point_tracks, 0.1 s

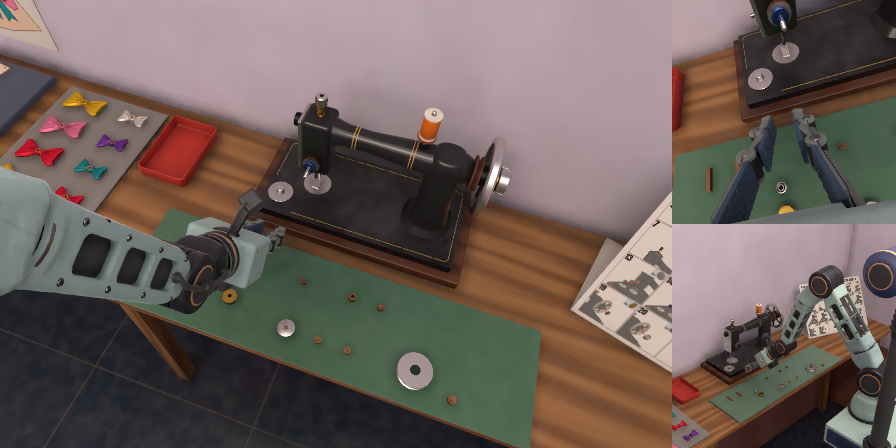R -114 14 765, 20 -15 97, 94 32 -15, 25. Base. Camera 750, 6 -54 -84
0: (235.2, 245.7, 0.649)
1: (252.9, 227.2, 0.769)
2: (277.9, 235.9, 0.762)
base: (0.000, 0.000, 0.000)

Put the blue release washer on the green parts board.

0: (239.2, 249.6, 0.652)
1: (257.6, 219.2, 0.767)
2: (284.9, 228.8, 0.760)
